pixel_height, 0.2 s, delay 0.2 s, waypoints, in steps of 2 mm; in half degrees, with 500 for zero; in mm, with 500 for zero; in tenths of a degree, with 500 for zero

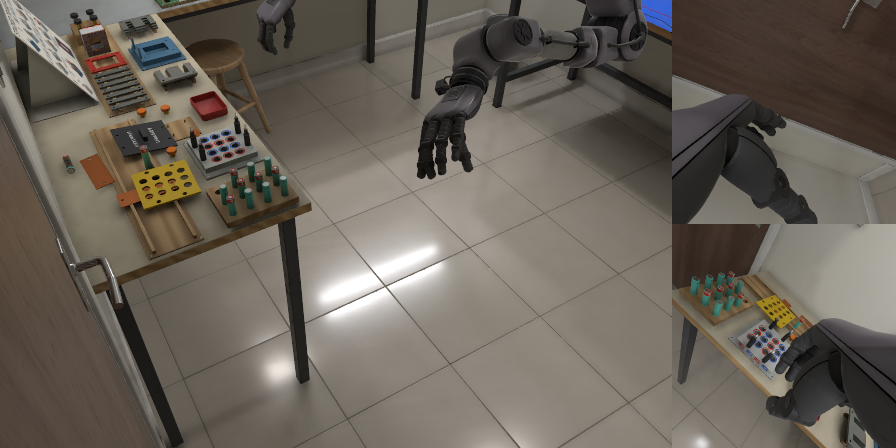R -163 755 1476, 0 100 0, -75 0 -66, 27, tips 15 25 125, 22 68 125, 5 68 125, -11 40 67, -27 37 59. L 174 640 809, 9 78 -62, 71 39 59, 96, tips 15 12 123, 26 -105 124, 5 -106 125, -16 -106 122, -40 -102 103. Base. Camera 1778, -1 69 73, 100 2 0

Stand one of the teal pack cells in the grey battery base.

R278045512500500500499t500500500i500500500m500499500r500500500l500500500 L446167569500500500500 B497419631
